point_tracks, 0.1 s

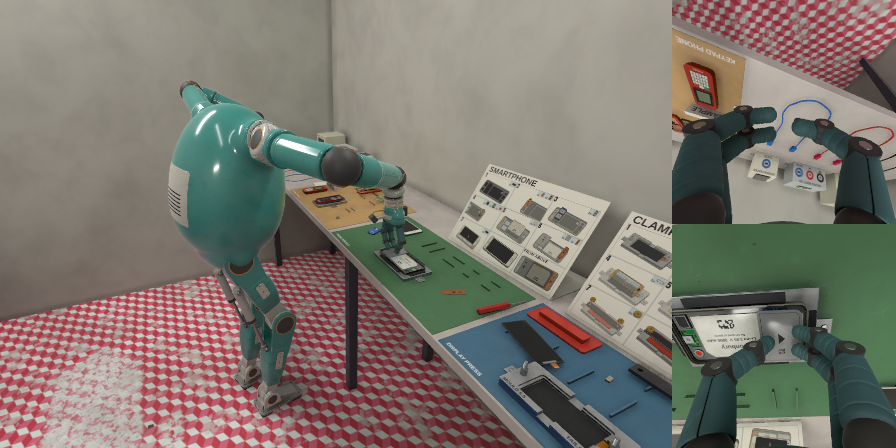R 188 74 1241, 7 90 43, -39 -37 84, 18, tips 0 -19 146, 12 17 146, -12 16 146. L -280 -301 1886, 37 76 53, -65 -20 73, 14, tips 0 16 129, 12 -15 131, -12 -15 131. Base. Camera 626, -2 -91 -42
0: (392.8, 211.9, 1.189)
1: (396.0, 248.2, 1.225)
2: (389.9, 243.3, 1.257)
3: (0.000, -0.019, 0.146)
4: (0.012, 0.017, 0.146)
5: (-0.012, 0.016, 0.146)
10: (266.9, 140.3, 1.822)
11: (276.2, 161.5, 1.898)
12: (280.0, 162.0, 1.873)
13: (0.000, 0.016, 0.129)
14: (0.012, -0.015, 0.131)
15: (-0.012, -0.015, 0.131)
base: (0.000, 0.000, 0.000)

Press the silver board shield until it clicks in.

0: (392.3, 212.4, 1.190)
1: (395.5, 249.0, 1.225)
2: (389.0, 243.7, 1.259)
4: (0.012, 0.017, 0.147)
5: (-0.012, 0.020, 0.148)
14: (0.012, -0.014, 0.131)
15: (-0.012, -0.014, 0.131)
